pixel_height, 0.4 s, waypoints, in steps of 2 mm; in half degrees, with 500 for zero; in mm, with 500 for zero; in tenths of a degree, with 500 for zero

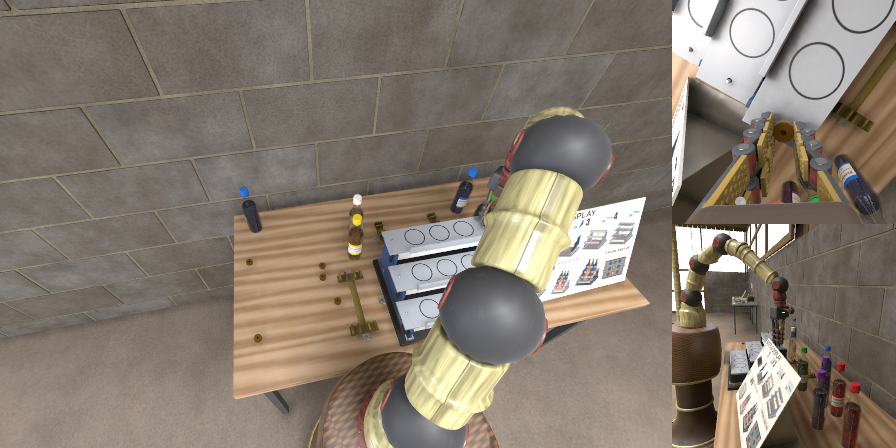R 486 743 630, 0 100 0, -71 1 71, 22. Base. Camera 1720, 0 77 63, 100 0 0

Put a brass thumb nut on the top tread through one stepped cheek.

R486219485500500500490 B500500500
